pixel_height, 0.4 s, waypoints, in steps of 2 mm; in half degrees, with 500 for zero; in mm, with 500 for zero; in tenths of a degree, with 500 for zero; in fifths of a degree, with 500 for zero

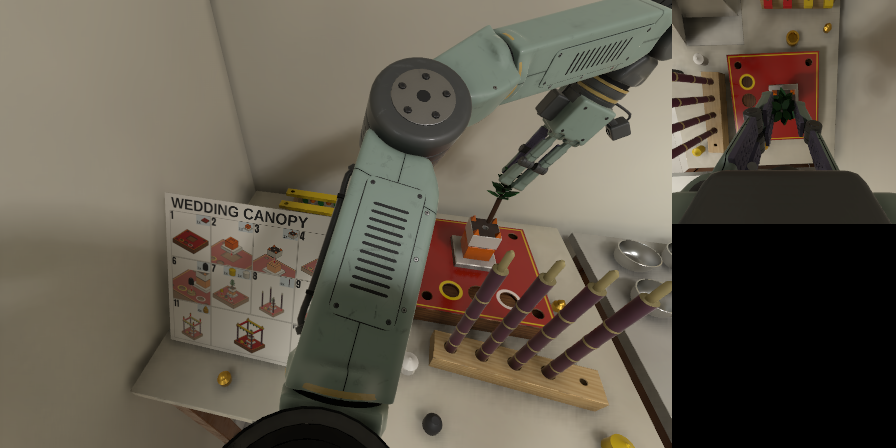R 325 303 447, -31 95 8, 24 0 97, 26. Base. Head -14 44. Camera 1345, 0 70 72, 100 0 0

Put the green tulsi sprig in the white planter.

R513174518500496501498 B500500500
